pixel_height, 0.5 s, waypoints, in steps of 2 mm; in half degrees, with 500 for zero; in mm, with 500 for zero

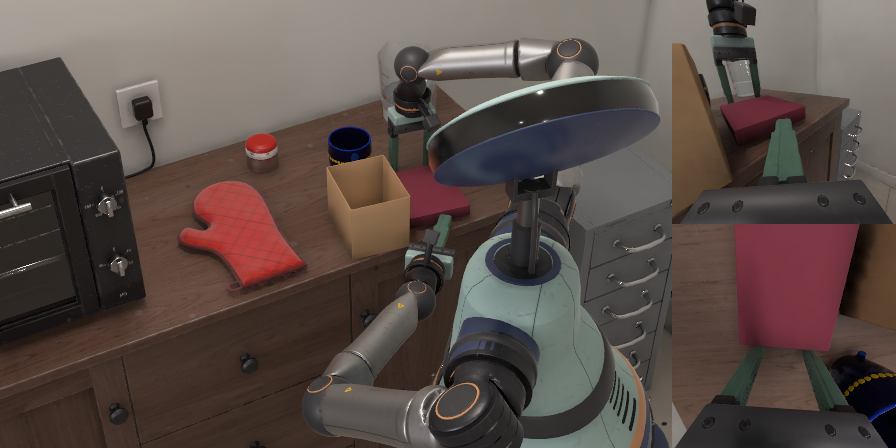R 108 1263 1743, 0 100 -1, -95 -1 -31, 55. L 161 1270 1586, 28 4 96, 96 0 -28, 0. Camera 2086, -2 62 78, 100 3 0

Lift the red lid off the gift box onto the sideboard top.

R410174406498500499499 L441224404500498500500
